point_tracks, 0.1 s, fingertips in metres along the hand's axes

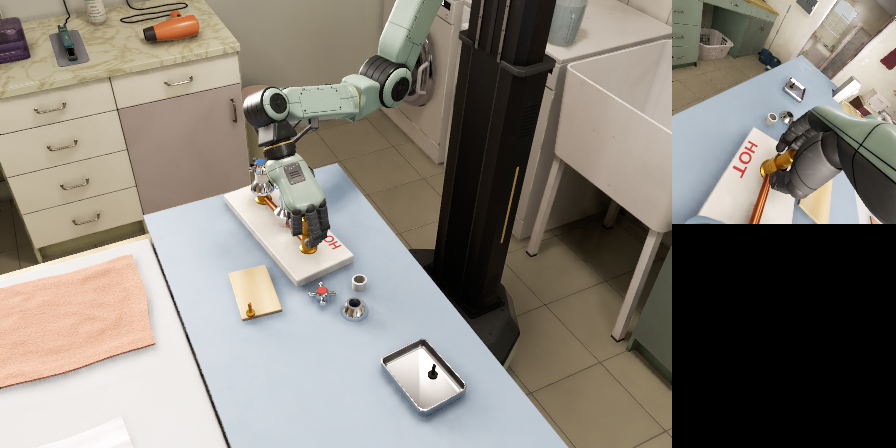R -58 13 1345, 0 76 65, 48 57 -66, 33, tips 20 30 149, 31 82 150, 9 82 150, -13 49 80. Base. Camera 957, 0 -76 -65
0: (305.1, 182.4, 1.267)
1: (301.1, 221.9, 1.363)
2: (312.8, 236.6, 1.328)
3 thumb: (0.020, 0.030, 0.149)
4 index: (0.031, 0.082, 0.150)
5 middle: (0.009, 0.082, 0.150)
6 ring: (-0.013, 0.049, 0.080)
base: (0.000, 0.000, 0.000)

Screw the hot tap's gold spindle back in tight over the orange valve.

0: (305.1, 182.1, 1.267)
1: (301.9, 222.6, 1.360)
2: (312.0, 235.2, 1.330)
3 thumb: (0.020, 0.035, 0.149)
4 index: (0.031, 0.077, 0.150)
5 middle: (0.009, 0.077, 0.150)
